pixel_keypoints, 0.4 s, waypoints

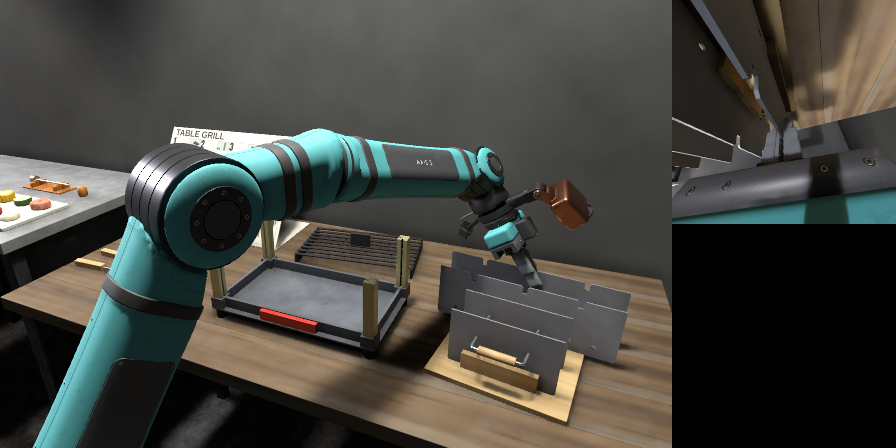R 368 102 881, 50 87 2, 55 -33 77, 2. Base. Camera 546, -2 -92 -39

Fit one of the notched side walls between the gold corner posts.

R664446472696534474698530470 B500500500
